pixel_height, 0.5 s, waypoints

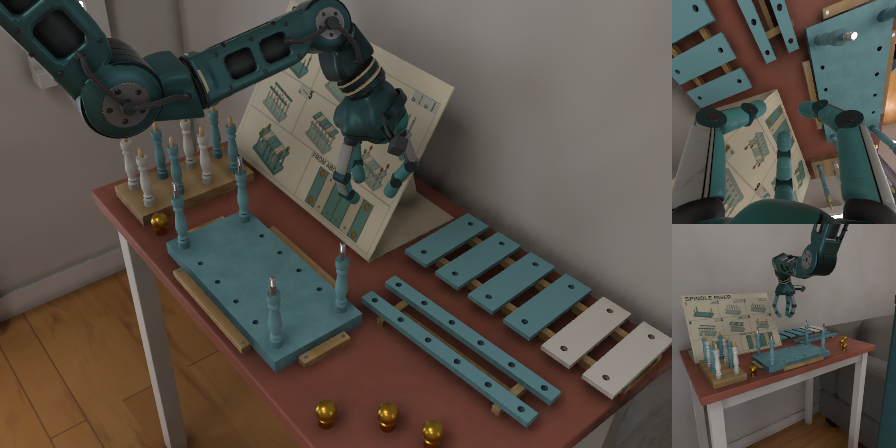R 52 596 846, -1 100 0, -98 -1 19, 43, tips 0 -33 153, 25 14 153, -25 14 153. Base. Camera 763, 1 62 78, 100 -1 0

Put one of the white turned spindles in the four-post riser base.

R356176177500443499488t500505499i499499499m501499499
